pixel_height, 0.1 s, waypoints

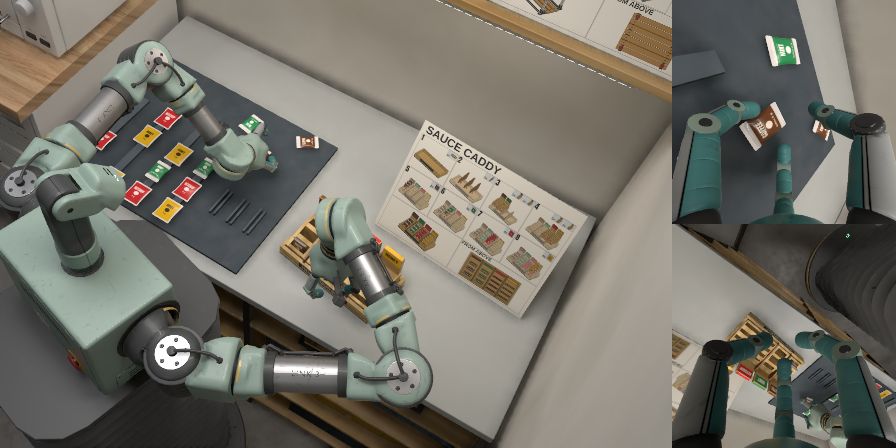R 102 1307 700, 0 100 0, -91 0 42, 30, tips 0 -23 146, 20 12 147, -20 12 147. L -60 1525 1206, 23 68 69, 21 -73 65, 61, tips 0 39 147, 34 -19 146, -33 -20 146. Base. Camera 1575, 7 84 54, 100 -9 0

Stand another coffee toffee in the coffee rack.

R329285268500499500500t500500500i501500500m499500500 L262148034500500500499t500501500i500500500m500500500 B500500500
